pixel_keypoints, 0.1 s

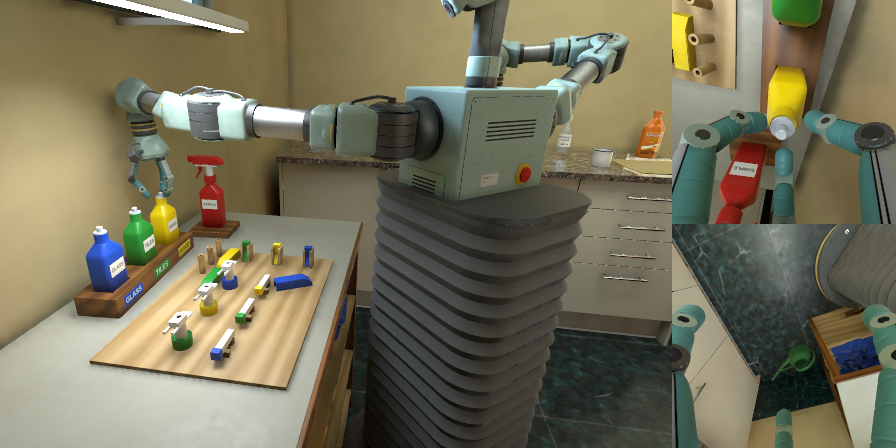R 488 -294 1291, -2 93 36, -86 17 -48, 142, tips 0 -82 147, 71 41 147, -71 41 147. L -473 -89 1051, 5 92 39, -86 24 -46, 37, tips 0 29 147, 22 -13 147, -22 -12 146. Base. Camera 494, 2 -93 -36

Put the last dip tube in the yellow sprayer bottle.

R653308500 L312369476305444467340433487t500514499i515491500m484491500 B500500500
